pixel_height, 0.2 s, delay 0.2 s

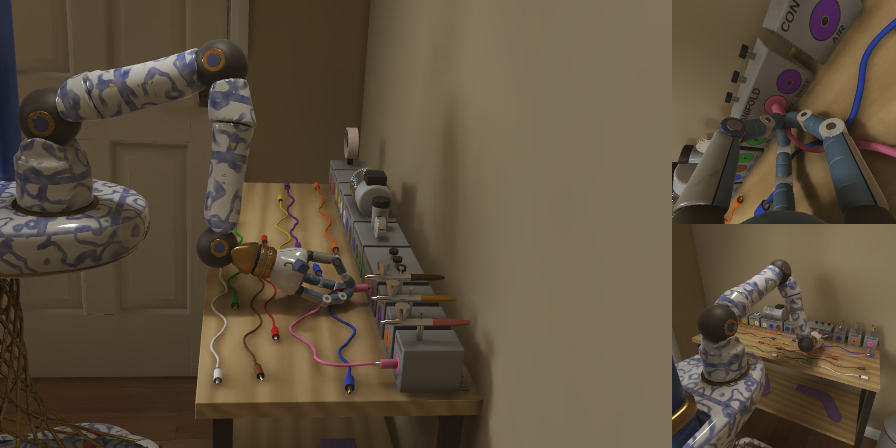R 59 627 1341, 94 31 12, -31 95 -2, 3, tips 0 -9 144, 8 4 144, -8 5 144. Base. Camera 660, 2 35 94, 100 -6 0

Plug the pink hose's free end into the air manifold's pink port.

R351285037500500500521t500522485i471484476m529484476 B500500500
